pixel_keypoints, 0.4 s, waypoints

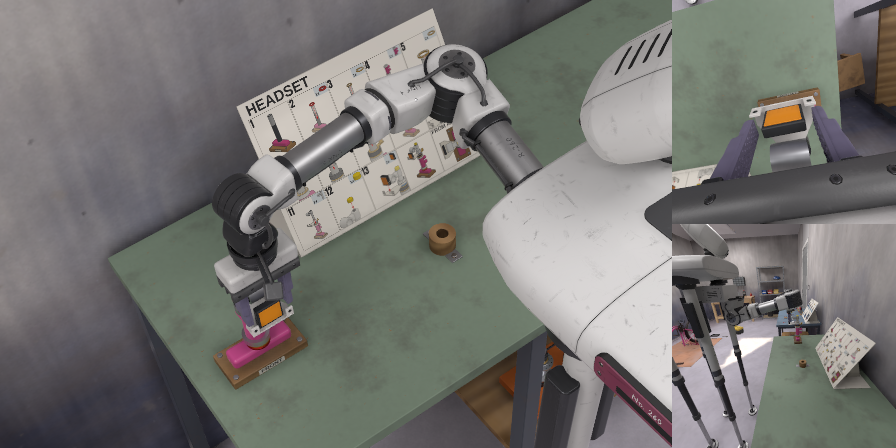R -103 121 1494, 8 66 75, -82 47 -33, 58. Base. Camera 1398, -9 -66 -75

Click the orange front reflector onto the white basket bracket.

R418532491451590491407629491 B500500500
